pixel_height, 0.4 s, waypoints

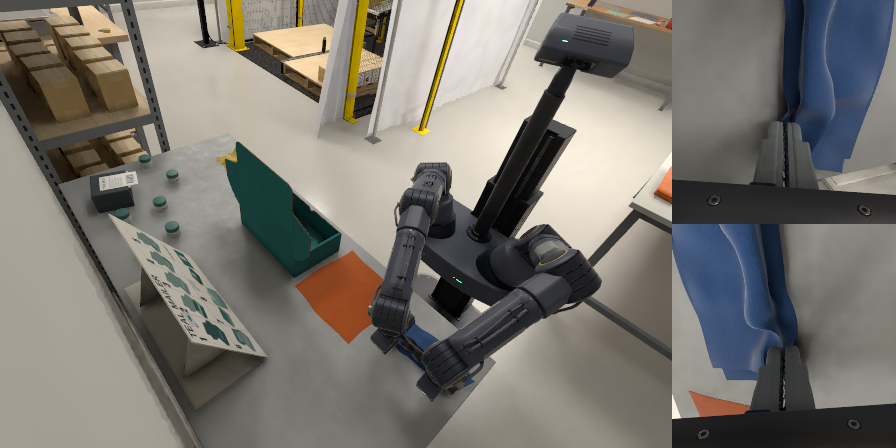R 245 862 472, 27 93 25, -69 37 -62, 2. L 340 861 366, 27 93 25, 69 -37 62, 2. Base. Camera 885, 7 69 72, 99 -10 0

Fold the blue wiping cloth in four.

R394338023500500500512 L437379024500500500512 B500500500
